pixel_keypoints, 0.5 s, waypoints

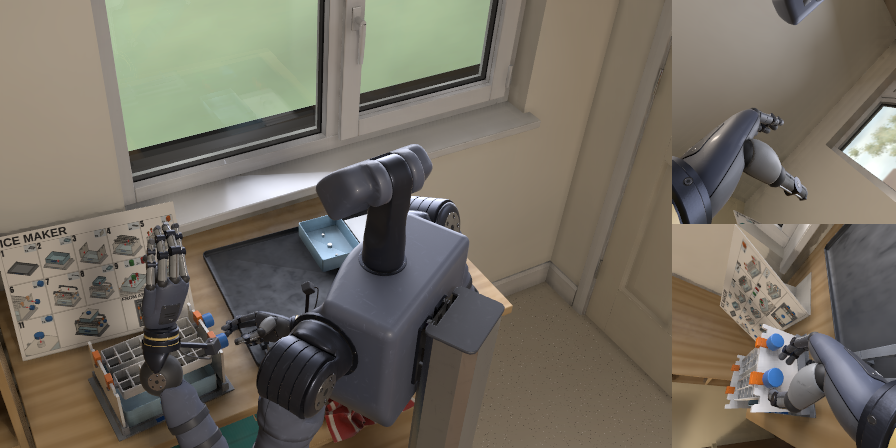R -236 257 1910, -84 32 -43, -52 -25 82, 50, tips 15 14 124, 24 79 125, 6 79 125, -10 40 65, -22 39 59. L -301 38 1418, -34 -88 32, -52 46 72, 96, tips 15 12 123, 21 -106 124, 4 -106 125, -13 -107 122, -28 -104 102. Base. Camera 1532, 3 -77 -64

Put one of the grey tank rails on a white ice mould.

R446634501406669503394655500t500500500i500500500m500500500r500500500l501500499 L344627500 B500500500
